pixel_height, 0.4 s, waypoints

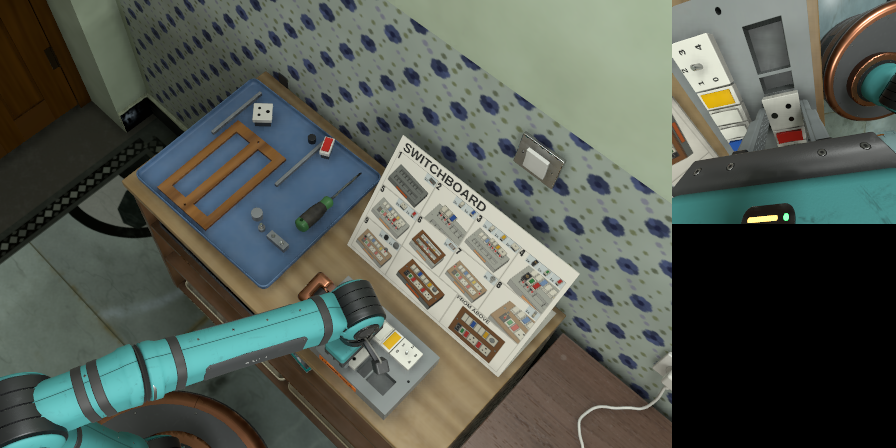R 36 1446 491, 0 100 0, -70 0 -72, 44. Camera 1500, 0 88 47, 100 0 0

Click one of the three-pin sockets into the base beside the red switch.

R352351055500500501512
